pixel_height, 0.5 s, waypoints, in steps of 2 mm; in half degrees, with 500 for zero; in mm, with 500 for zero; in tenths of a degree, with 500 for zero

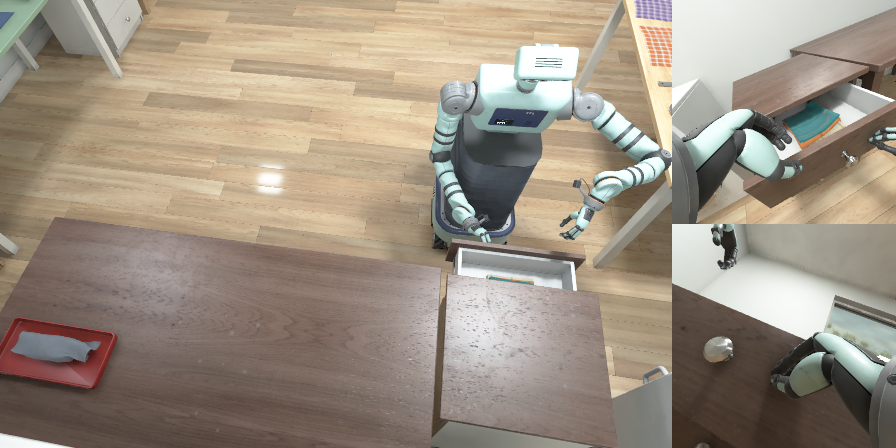R 520 1581 841, 36 36 -86, -7 -91 -41, 0, tips 14 34 102, 18 41 105, 4 33 101. L 732 1416 830, -46 89 8, 17 0 98, 26, tips 13 -20 104, 18 -59 105, 3 -59 105. Base. Camera 2284, -4 85 52, 100 4 0

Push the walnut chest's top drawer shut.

R489262350500505503500t501503499i499499500m497509505 L562229433500500500500t500500500i500500500m500500500
